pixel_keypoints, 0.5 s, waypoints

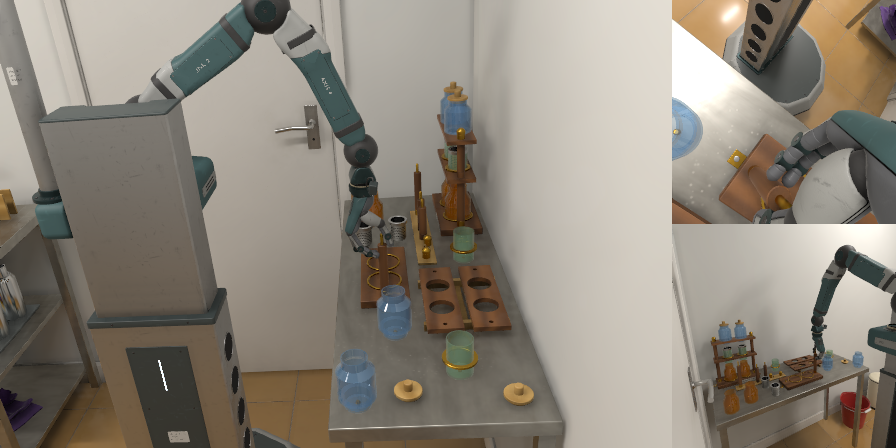R 105 54 1462, 66 71 25, -74 55 38, 29, tips 15 24 124, 24 65 125, 7 72 125. Base. Camera 847, -9 -90 -43

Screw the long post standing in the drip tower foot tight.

R528461535547531498543534504t501511498i499496499m499494499 B500500500
